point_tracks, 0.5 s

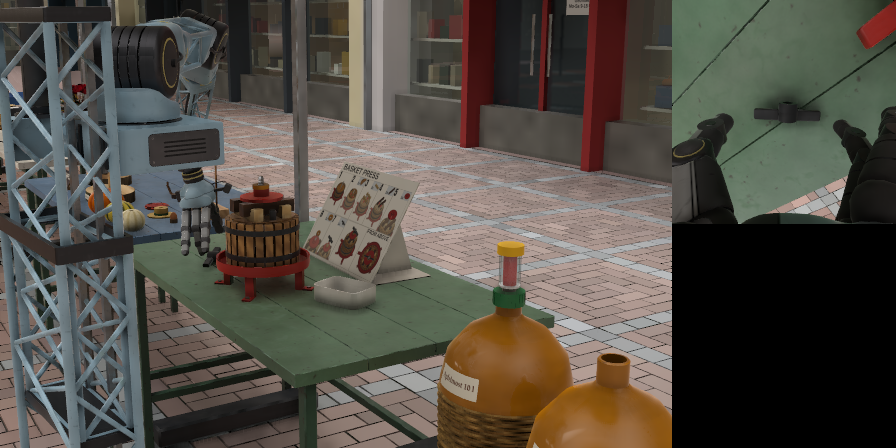R -366 38 2621, 21 92 32, -18 36 -92, 139, tips 0 -82 176, 30 123 158, 0 80 178, -30 123 158. Camera 707, -1 -97 -23
0: (198.3, 197.6, 2.582)
1: (217.2, 226.2, 2.694)
2: (200.3, 246.7, 2.548)
3: (0.000, -0.082, 0.176)
4: (0.030, 0.123, 0.158)
5: (0.000, 0.080, 0.178)
6: (-0.030, 0.123, 0.158)

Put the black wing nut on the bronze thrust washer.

0: (198.8, 213.9, 2.592)
1: (217.1, 242.4, 2.699)
2: (201.3, 262.4, 2.562)
3: (0.000, -0.077, 0.176)
4: (0.030, 0.124, 0.157)
5: (0.000, 0.075, 0.178)
6: (-0.030, 0.125, 0.157)
